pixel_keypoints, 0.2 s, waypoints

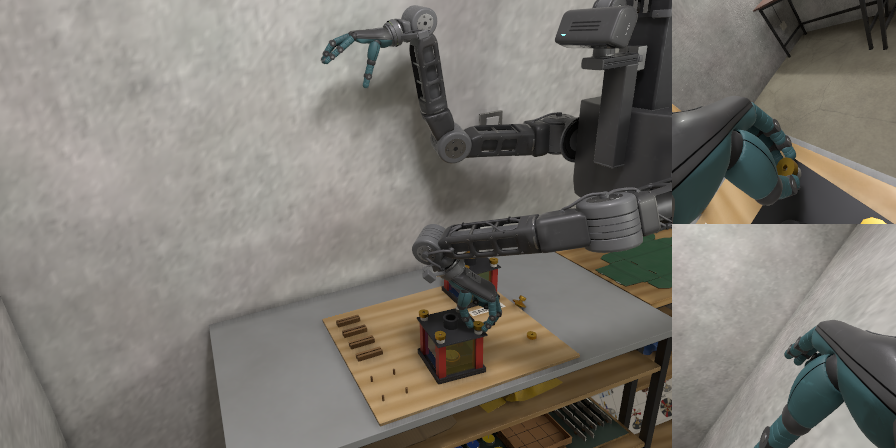R 28 -379 1179, -49 84 22, -84 -39 -38, 96, tips 15 -12 123, 21 106 124, 4 106 125, -13 107 122. L 332 233 1110, 10 91 40, -95 -2 30, 18, tips 16 -30 124, 24 -62 125, 7 -64 125, -10 -43 55. Base. Camera 830, -10 -91 -39

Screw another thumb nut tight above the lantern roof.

R534204500 L640579502630645503649647501t500504500i500496500m500496500r500500500 B500500500
